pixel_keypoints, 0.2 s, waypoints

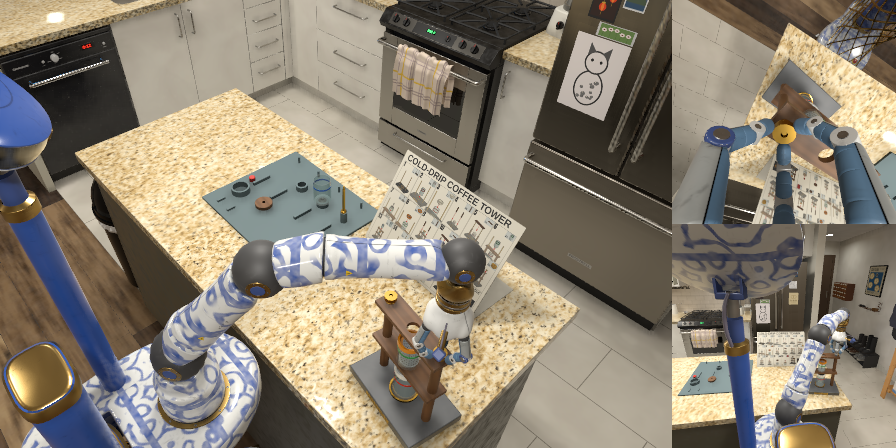R 201 243 1022, 0 73 68, -64 -52 56, 27, tips 0 -21 146, 19 11 147, -19 11 146. Base. Camera 1163, 0 -73 -68

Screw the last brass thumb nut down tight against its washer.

R612629500609694506597680495t500504500i496498500m504498500 B500500500
